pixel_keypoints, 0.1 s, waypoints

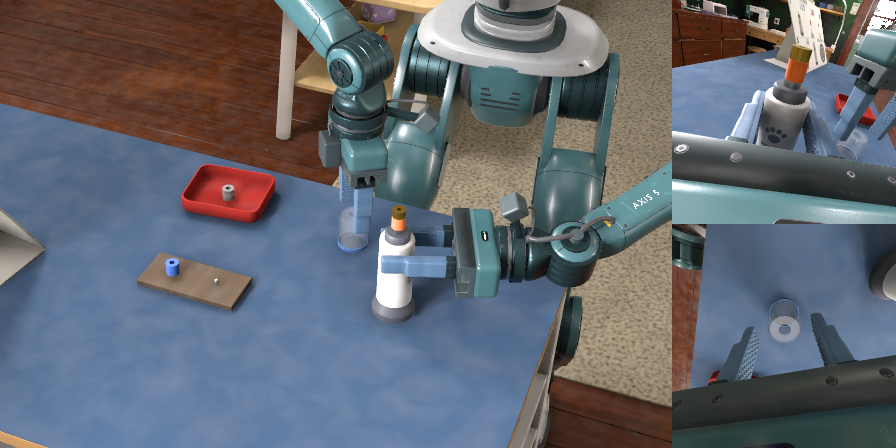R 24 -20 1420, -2 80 61, 24 59 -77, 58. L 64 31 1301, -100 -2 1, 2 -61 79, 40. Camera 913, 2 -79 -61

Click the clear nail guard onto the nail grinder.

R520379510 L656542499553530488554547512
